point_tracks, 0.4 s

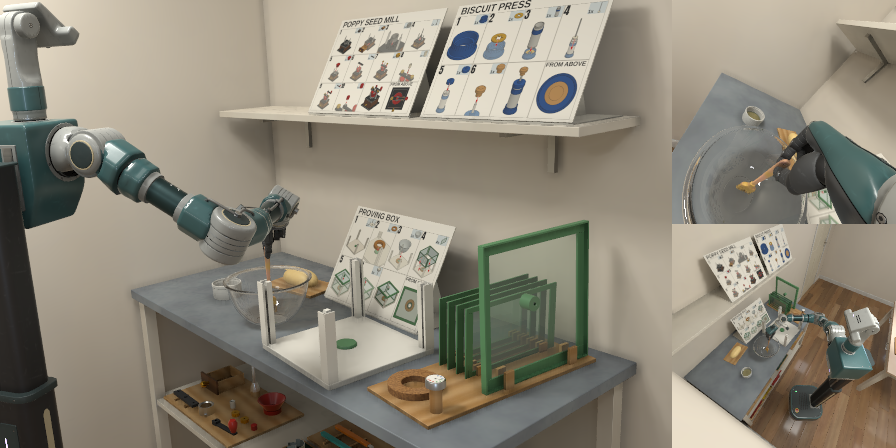R -189 77 1903, -6 90 43, -27 -43 86, 0, tips 16 38 124, 17 54 125, 7 45 63, -10 43 56, -22 41 51. Base. Camera 710, -5 -97 -23
0: (267.0, 211.6, 1.851)
1: (266.9, 252.9, 1.895)
2: (265.6, 249.4, 1.912)
3: (0.016, 0.038, 0.124)
4: (0.017, 0.054, 0.125)
5: (0.007, 0.045, 0.063)
6: (-0.010, 0.043, 0.056)
7: (-0.022, 0.041, 0.051)
base: (0.000, 0.000, 0.000)

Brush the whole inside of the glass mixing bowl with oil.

0: (271.5, 227.2, 1.814)
1: (270.7, 266.7, 1.869)
2: (269.3, 262.4, 1.886)
3: (0.017, 0.049, 0.120)
4: (0.019, 0.043, 0.120)
5: (0.007, 0.044, 0.063)
7: (-0.021, 0.041, 0.052)
